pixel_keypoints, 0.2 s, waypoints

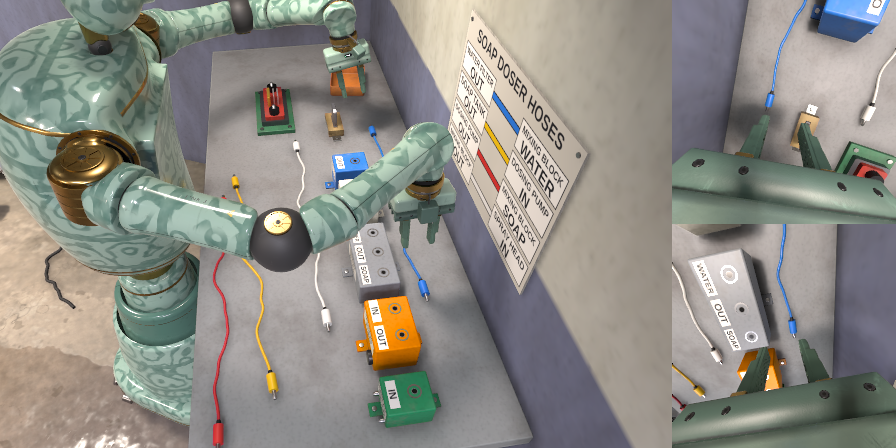R 158 28 924, 4 74 67, 98 -16 11, 41. L 47 -358 1281, 20 72 66, -96 27 -1, 41. Base. Camera 1690, 0 -68 -73

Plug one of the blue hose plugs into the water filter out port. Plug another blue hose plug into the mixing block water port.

R587455543571539520601531521 L525256491518315507539308506 B500500500
